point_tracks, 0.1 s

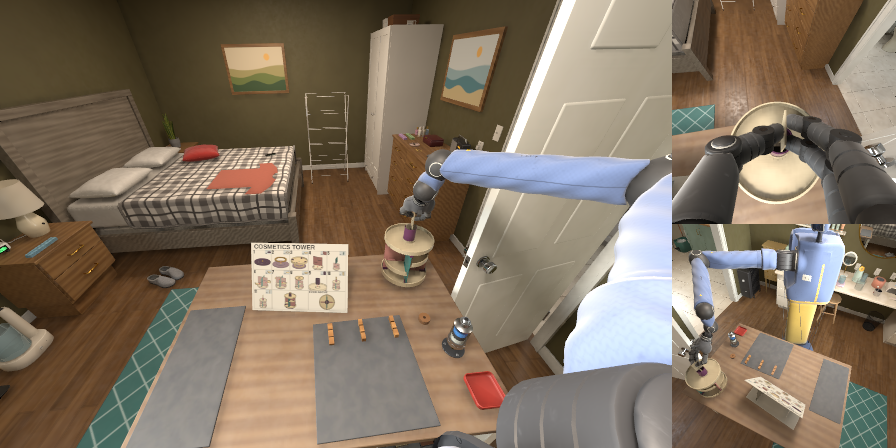R 334 -40 1033, 16 27 95, 98 4 -18, 0, tips 0 -10 176, 15 10 178, -15 10 177. Head -26 34. Camera 916, -2 -83 -56
0: (417.6, 203.8, 0.920)
1: (410.6, 213.5, 1.035)
2: (415.5, 213.7, 1.032)
3: (0.000, -0.010, 0.176)
4: (0.015, 0.010, 0.178)
5: (-0.015, 0.010, 0.177)
head: (-0.446, 0.596)

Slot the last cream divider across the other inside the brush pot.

0: (417.2, 205.3, 0.923)
1: (410.3, 214.8, 1.038)
2: (415.1, 214.9, 1.035)
3: (0.000, -0.004, 0.173)
4: (0.015, 0.005, 0.176)
5: (-0.015, 0.005, 0.175)
